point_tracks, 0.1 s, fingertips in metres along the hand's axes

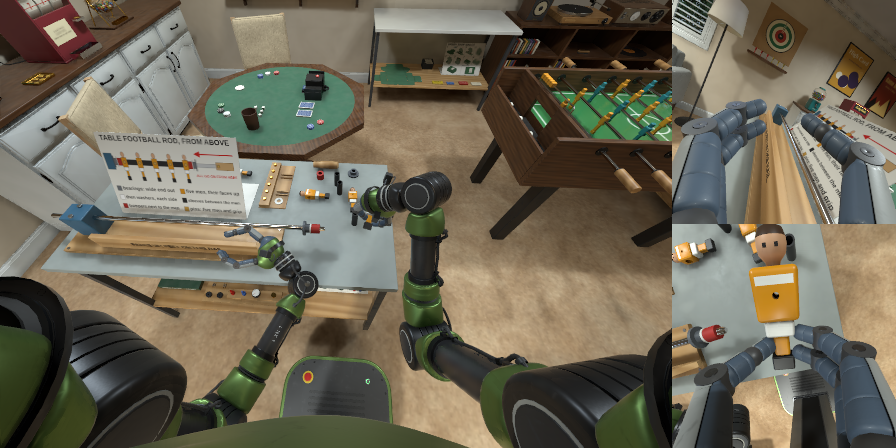R 99 -17 685, -4 28 96, 96 27 -4, 15, tips 0 -16 145, 12 17 146, -12 15 146. L -295 55 654, -97 -22 -13, 19 -96 19, 35, tips 0 26 145, 12 -26 147, -12 -26 146. Base. Camera 1543, 0 -57 -82
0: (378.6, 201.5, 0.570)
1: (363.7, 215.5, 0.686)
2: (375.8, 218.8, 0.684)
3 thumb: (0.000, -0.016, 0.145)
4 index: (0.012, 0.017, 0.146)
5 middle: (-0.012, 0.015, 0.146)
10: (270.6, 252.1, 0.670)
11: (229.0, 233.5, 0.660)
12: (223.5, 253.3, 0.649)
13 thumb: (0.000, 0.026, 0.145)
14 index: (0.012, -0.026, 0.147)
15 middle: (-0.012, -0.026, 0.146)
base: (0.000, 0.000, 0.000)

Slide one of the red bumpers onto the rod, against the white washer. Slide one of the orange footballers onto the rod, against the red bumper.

0: (353.9, 209.0, 0.626)
1: (346.7, 228.7, 0.733)
2: (353.5, 229.7, 0.732)
3 thumb: (0.000, -0.003, 0.140)
4 index: (0.012, 0.005, 0.141)
5 middle: (-0.012, 0.005, 0.141)
10: (266.0, 274.8, 0.656)
11: (226.6, 260.5, 0.675)
12: (221.9, 280.5, 0.660)
14 index: (0.012, -0.025, 0.147)
